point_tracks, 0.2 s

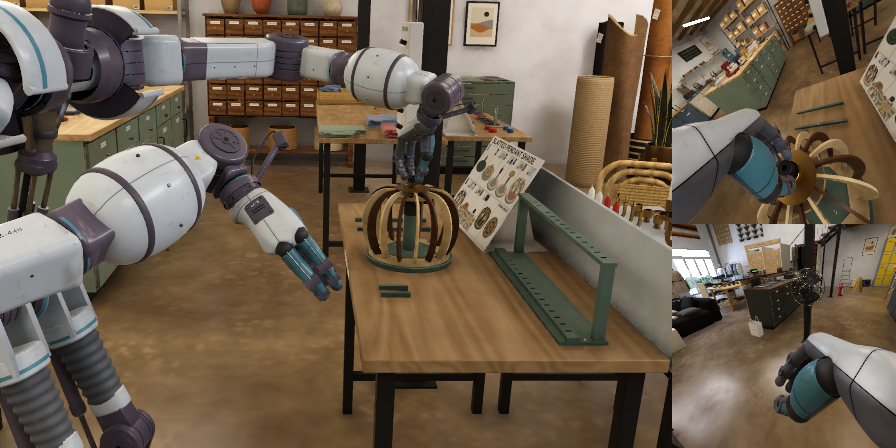R -19 85 1018, 55 75 36, 23 28 -93, 15, tips 21 40 154, 33 75 155, 9 75 155. L 204 -131 1783, -3 96 28, 53 26 -81, 26, tips 22 -34 153, 34 -80 155, 9 -81 154. Base. Camera 1437, 2 -96 -29
0: (275.5, 219.3, 0.974)
1: (319.9, 275.1, 1.034)
2: (324.8, 283.4, 1.002)
3: (0.021, 0.040, 0.154)
4: (0.033, 0.075, 0.155)
5: (0.009, 0.075, 0.155)
10: (415.5, 128.1, 1.749)
11: (418.0, 175.2, 1.765)
12: (407.1, 171.8, 1.802)
13: (0.022, -0.034, 0.153)
14: (0.034, -0.080, 0.155)
15: (0.009, -0.081, 0.154)
base: (0.000, 0.000, 0.000)

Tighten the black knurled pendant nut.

0: (275.7, 219.4, 0.974)
1: (320.0, 275.3, 1.034)
2: (324.9, 283.4, 1.002)
3: (0.021, 0.040, 0.153)
10: (415.7, 128.5, 1.748)
11: (417.3, 175.4, 1.767)
12: (408.2, 172.5, 1.798)
13: (0.022, -0.038, 0.153)
14: (0.034, -0.075, 0.155)
15: (0.009, -0.077, 0.154)
